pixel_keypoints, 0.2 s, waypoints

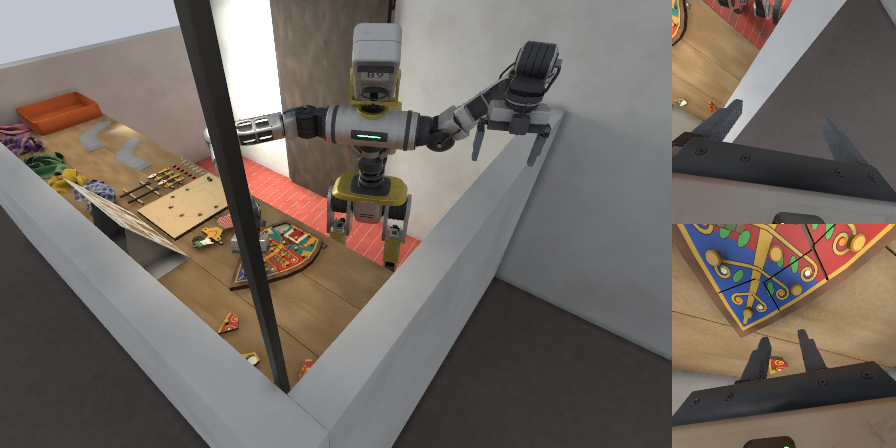R -271 151 1168, 0 91 41, 100 2 -3, 38. L 379 -152 808, 1 75 66, 98 13 -16, 110. Base. Camera 960, -1 -75 -66

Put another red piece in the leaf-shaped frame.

R405537462398586466415589460 L682323500695403500635395500 B500500500
